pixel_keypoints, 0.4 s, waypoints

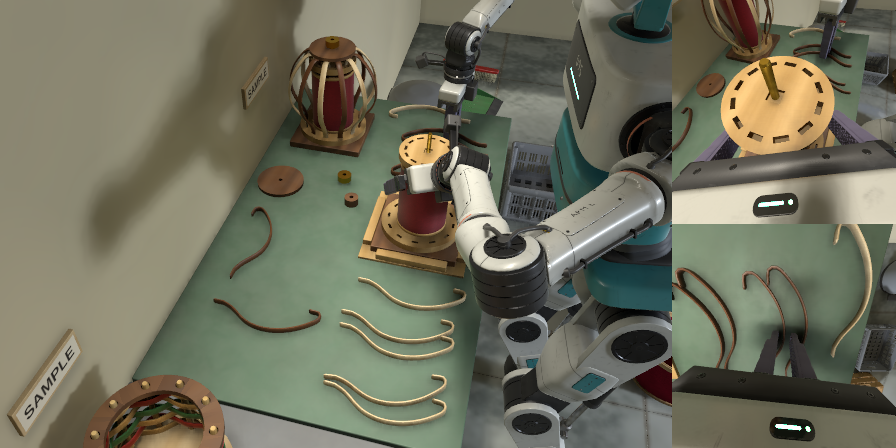R 273 -206 1609, 1 73 68, 41 -62 67, 21. L 169 -79 1321, -15 4 99, 98 -14 15, 125. Base. Camera 958, -1 -73 -68

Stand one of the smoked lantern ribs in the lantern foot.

R618307500610374504613368496 L602429500 B500500500
